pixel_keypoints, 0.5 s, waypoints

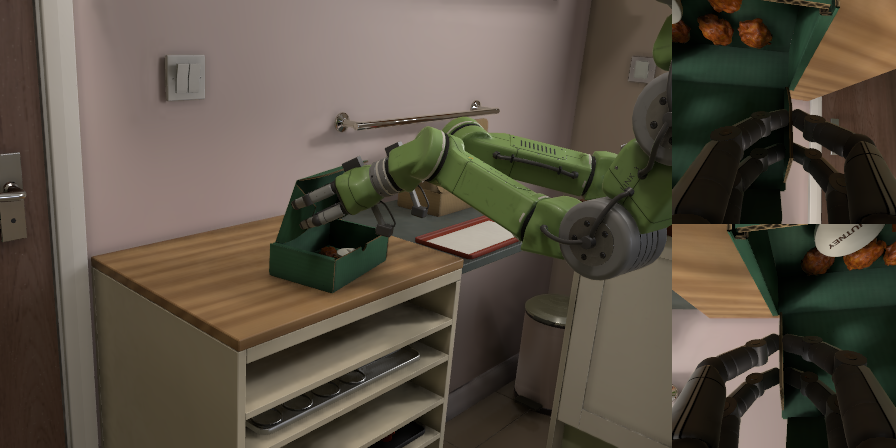R 33 -59 1332, -75 30 59, -56 19 -81, 0, tips 18 -9 145, 18 4 142, -18 5 144, -18 -9 144. L -52 -21 1185, -81 33 49, -42 27 -87, 0, tips 19 12 145, 18 -1 145, -18 -4 144, -18 9 146. Base. Camera 1327, 5 -96 -29

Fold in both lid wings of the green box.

R578465503524468498519470498t500515493i501478485m501482489r501527484 L540494503473502500479497500t500481491i500526484m500520488r500469481 B500500500
